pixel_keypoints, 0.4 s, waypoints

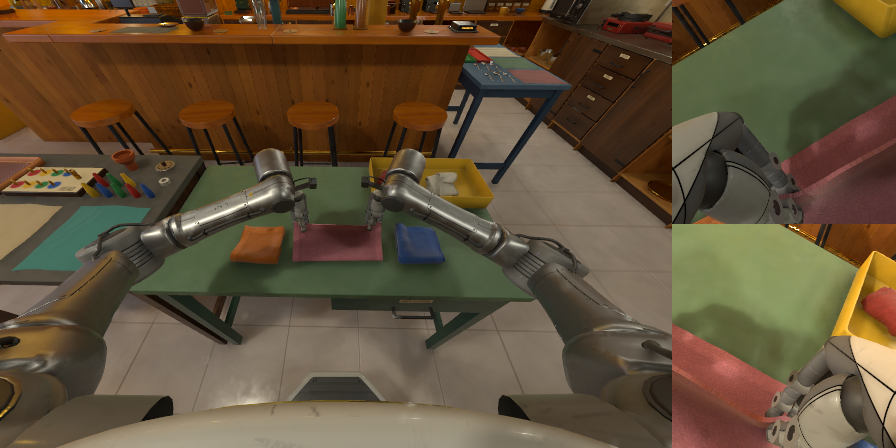R 108 4 700, -17 88 45, -1 -46 89, 0, tips 18 44 134, 25 58 136, 6 57 134, -11 51 132. L -101 5 700, 13 88 46, 0 46 -89, 0, tips 17 -40 136, 25 -54 136, 7 -54 137, -11 -52 132. Base. Head 0 50. Camera 1414, 0 -64 -77

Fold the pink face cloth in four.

R539445592532500554531497555t501515494i498488495m500497499 L462444591468500546469497559t503475491i497512495m499509496r500500500 B500500500
